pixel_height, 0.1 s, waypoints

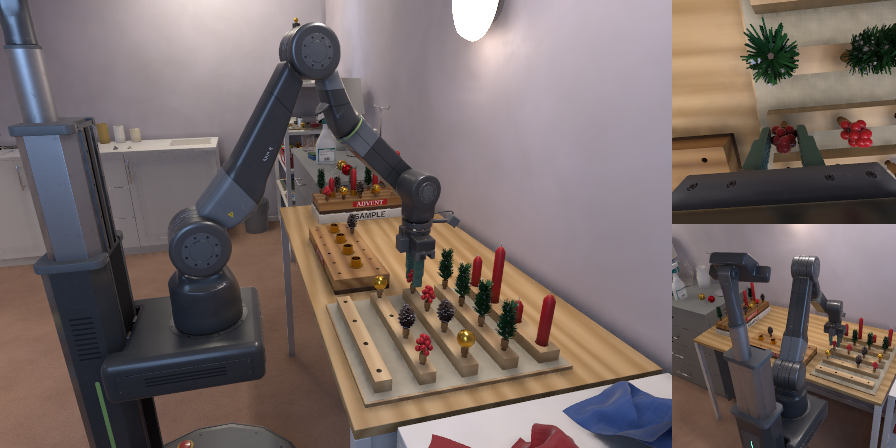R 182 473 900, 0 100 0, 23 0 -97, 32. Base. Camera 550, 0 35 94, 100 1 0

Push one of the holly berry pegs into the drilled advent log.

R413257127500500500497 B500500500
